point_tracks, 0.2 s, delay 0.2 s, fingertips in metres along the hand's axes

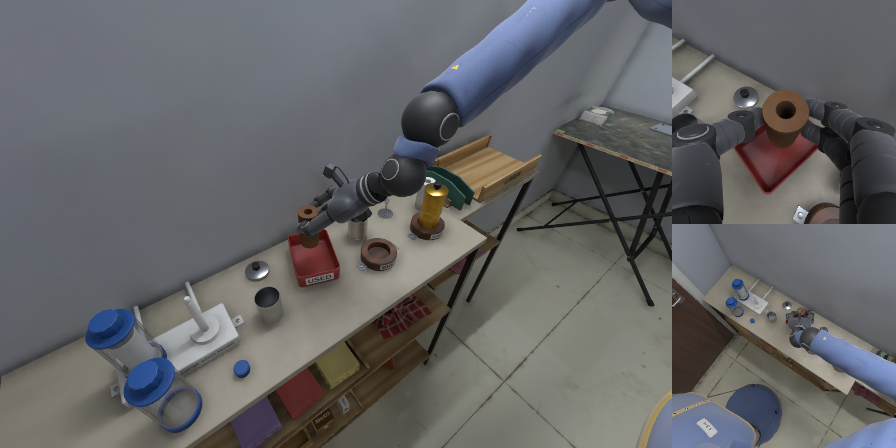R -59 -13 699, -66 27 70, 45 -61 66, 39, tips 0 -31 176, 15 30 178, -15 31 178. Base. Camera 620, -1 -74 -68
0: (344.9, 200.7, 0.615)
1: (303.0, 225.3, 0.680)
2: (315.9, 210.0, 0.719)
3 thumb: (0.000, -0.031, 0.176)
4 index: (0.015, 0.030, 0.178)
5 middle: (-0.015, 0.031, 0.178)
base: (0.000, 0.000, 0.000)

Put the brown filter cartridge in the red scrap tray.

0: (345.9, 207.7, 0.625)
1: (306.2, 229.2, 0.694)
2: (315.6, 217.7, 0.723)
3 thumb: (0.000, -0.013, 0.170)
4 index: (0.015, 0.016, 0.173)
5 middle: (-0.015, 0.017, 0.174)
